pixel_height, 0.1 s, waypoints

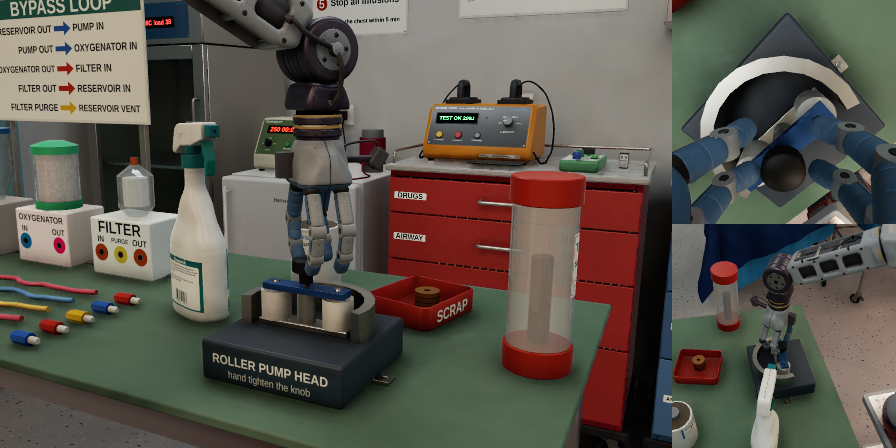R -21 210 809, 1 100 0, 34 -1 -94, 39, tips 18 -27 147, 18 28 147, -18 27 146, -18 -27 146. Base. Camera 352, 0 20 98, 100 0 0

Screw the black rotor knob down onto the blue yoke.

R314255143500437501499t500500500i500500500m500500500r500500500 B500500500
